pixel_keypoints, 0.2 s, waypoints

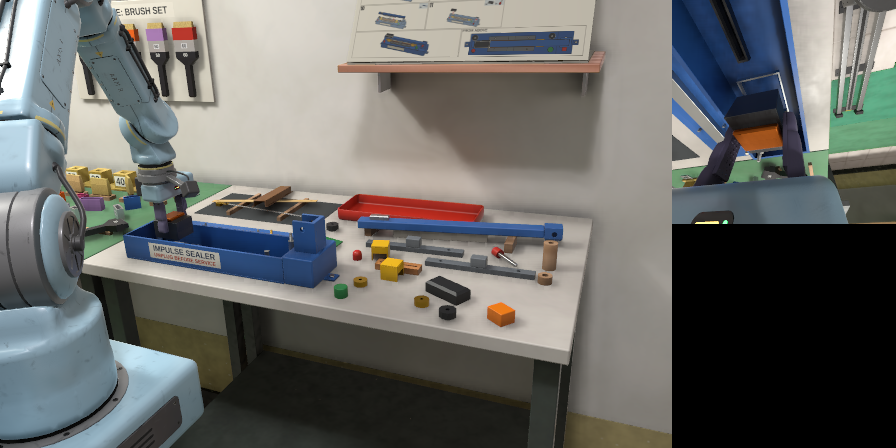R -324 2 1130, 5 94 34, -42 33 -84, 46. Base. Camera 454, -5 -93 -35

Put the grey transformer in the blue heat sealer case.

R321422504341504501321520508 B500500500
